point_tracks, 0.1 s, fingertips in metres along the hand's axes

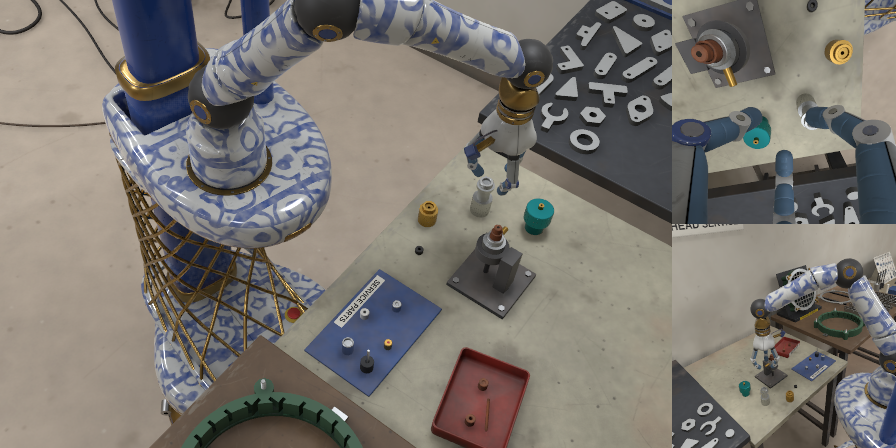R 284 -87 1408, -3 62 79, -16 -78 61, 47, tips 0 -31 146, 27 15 147, -27 16 147. Base. Camera 1213, 2 -62 -78
0: (509.8, 124.9, 1.314)
1: (501.8, 187.9, 1.388)
2: (491.1, 159.8, 1.428)
3 thumb: (0.000, -0.031, 0.146)
4 index: (0.027, 0.015, 0.147)
5 middle: (-0.027, 0.016, 0.147)
base: (0.000, 0.000, 0.000)

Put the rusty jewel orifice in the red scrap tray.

0: (513.2, 142.8, 1.278)
1: (503.9, 206.7, 1.351)
2: (494.7, 176.9, 1.393)
4 index: (0.028, 0.016, 0.147)
5 middle: (-0.028, 0.016, 0.147)
